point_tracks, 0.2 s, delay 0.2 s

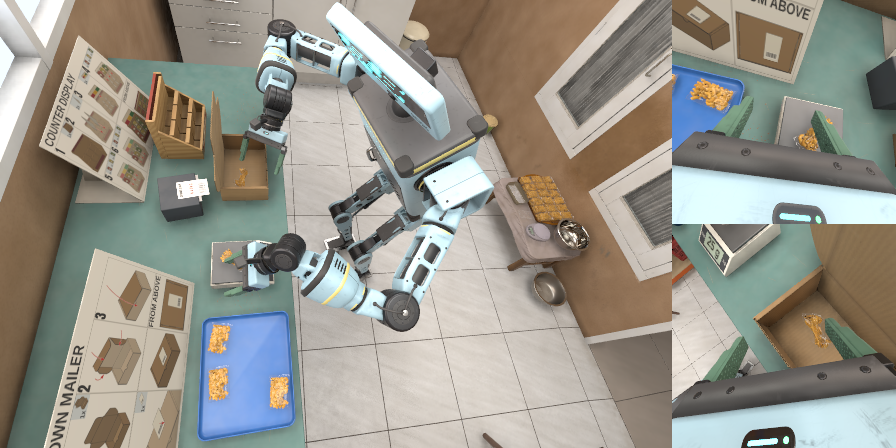R -246 -194 1056, -35 85 40, -93 -37 -2, 108. L -283 141 874, -82 35 45, -14 -89 44, 82. Base. Camera 987, 18 -46 -87
0: (268.7, 126.9, 1.008)
1: (277.4, 170.2, 1.057)
2: (240.3, 155.3, 1.055)
10: (261.3, 262.3, 0.820)
11: (229.0, 257.9, 0.896)
12: (228.9, 294.4, 0.851)
base: (0.000, 0.000, 0.000)

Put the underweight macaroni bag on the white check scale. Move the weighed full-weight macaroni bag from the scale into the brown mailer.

0: (286.2, 151.3, 0.979)
1: (288.0, 196.0, 1.019)
2: (253.2, 175.1, 1.026)
10: (253.9, 281.5, 0.801)
11: (216.2, 290.7, 0.857)
12: (233.3, 324.9, 0.826)
